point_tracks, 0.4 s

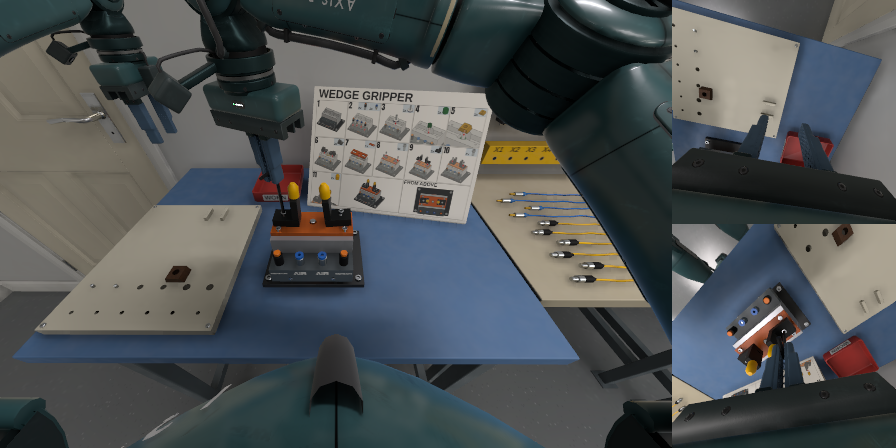R -98 -78 347, 3 69 72, -90 -30 32, 4. L -359 -191 464, 0 73 68, 0 -68 73, 43. Base. Head 0 43. Camera 1245, 0 -73 -68
0: (248.0, 84.3, 0.261)
1: (278.1, 174.2, 0.343)
2: (265.6, 170.6, 0.351)
10: (124.8, 59.8, 0.382)
11: (169.9, 125.3, 0.487)
12: (152.7, 137.1, 0.441)
base: (0.000, 0.000, 0.000)
head: (0.001, 0.751)

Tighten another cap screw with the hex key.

0: (244.1, 84.5, 0.268)
1: (270.1, 175.6, 0.344)
2: (270.3, 169.2, 0.359)
10: (124.6, 59.7, 0.382)
11: (169.8, 125.2, 0.487)
12: (152.7, 137.0, 0.441)
